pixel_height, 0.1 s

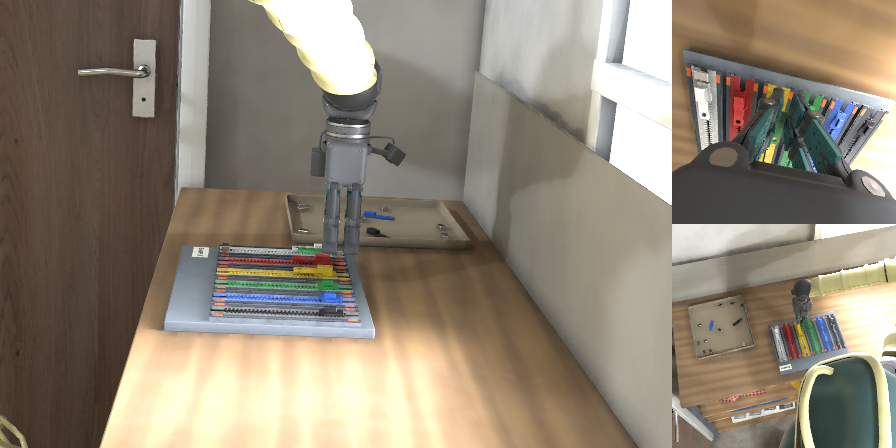R 35 430 1544, 0 100 1, 0 1 -100, 12. Base. Camera 509, 2 26 97, 100 -6 0

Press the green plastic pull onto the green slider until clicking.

R339252070500494500488 B500500500
